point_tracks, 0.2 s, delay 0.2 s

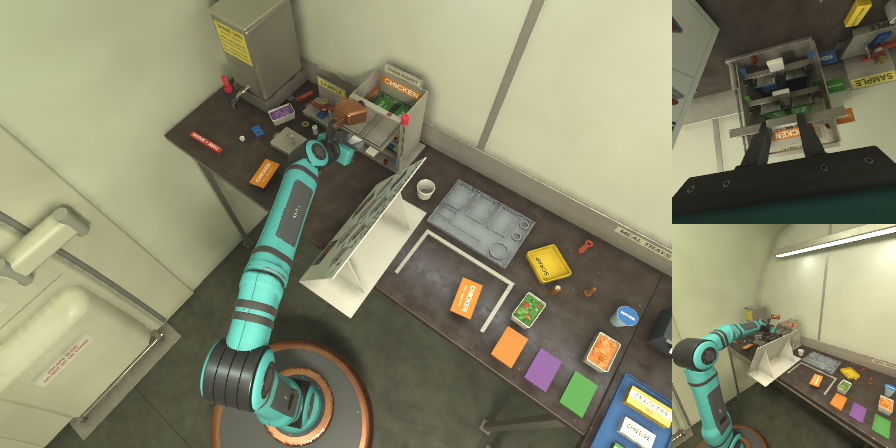R 55 -250 1228, 57 -36 74, -78 -53 34, 35. Base. Camera 2041, -6 -47 -88
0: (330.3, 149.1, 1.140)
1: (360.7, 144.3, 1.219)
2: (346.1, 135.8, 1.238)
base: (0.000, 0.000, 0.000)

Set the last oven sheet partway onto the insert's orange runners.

0: (331.7, 150.3, 1.151)
1: (363.7, 147.2, 1.228)
2: (344.8, 136.1, 1.252)
